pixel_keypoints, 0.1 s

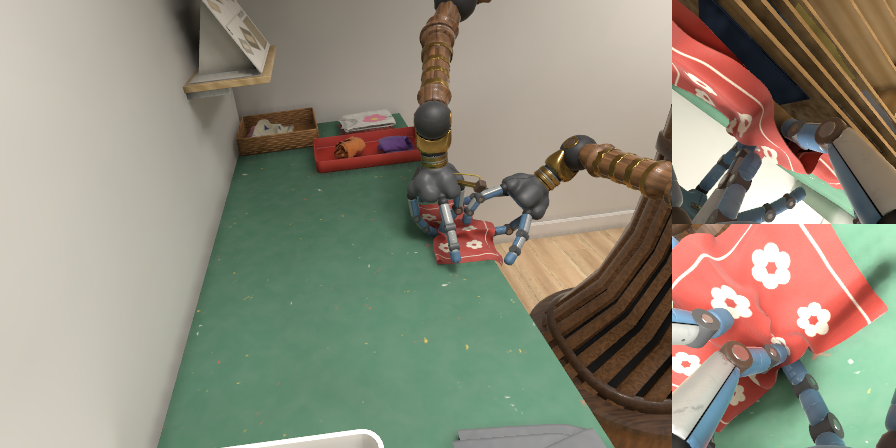R 251 14 1106, 16 84 52, -98 18 0, 0, tips 0 -9 178, 141 0 160, 1 10 177, -140 0 160. L 365 17 1124, -70 64 32, 71 56 42, 42, tips 0 10 179, 139 0 161, 0 -52 179, -140 0 160. Base. Camera 644, -10 -84 -52

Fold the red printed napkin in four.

Rt500506497i500500500m499491494r501500500 L681456494651517497635494495t500500500i501500499m500500500r501500500 B500500500
